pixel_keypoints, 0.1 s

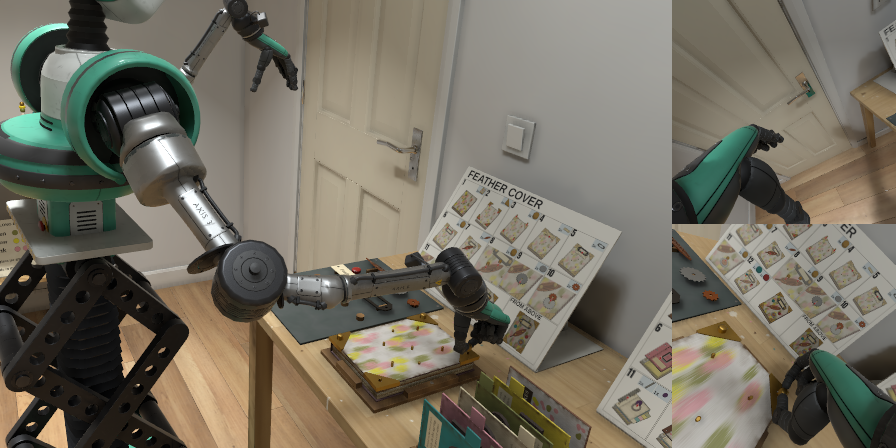R 241 229 1092, -7 93 37, 72 -21 66, 2, tips 18 35 107, 18 57 108, 7 45 62, -10 43 56, -22 42 51. L -158 -353 1551, -7 92 38, -81 17 -56, 96, tips 15 12 123, 21 -106 124, 4 -106 125, -13 -107 122, -28 -104 102. Base. Camera 651, 7 -92 -38

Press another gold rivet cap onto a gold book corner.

R642605503628694504634689501t501516491i503484489m500499501r500500500l501499501 L439222500 B500500500
